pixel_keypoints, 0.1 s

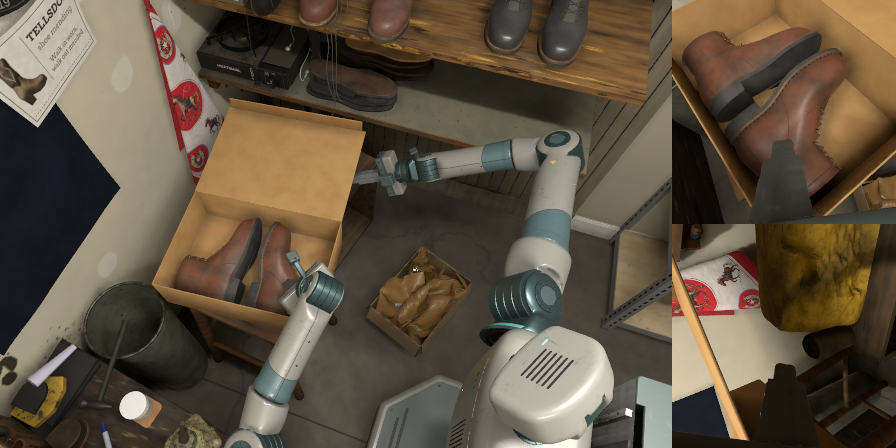R 43 -137 1498, -85 8 52, 37 79 48, 0. L -119 154 1227, -36 6 93, 70 -65 31, 0. Camera 2000, -2 -49 -87

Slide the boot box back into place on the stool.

R548425500511426499515438502 L463607502452604502448613501
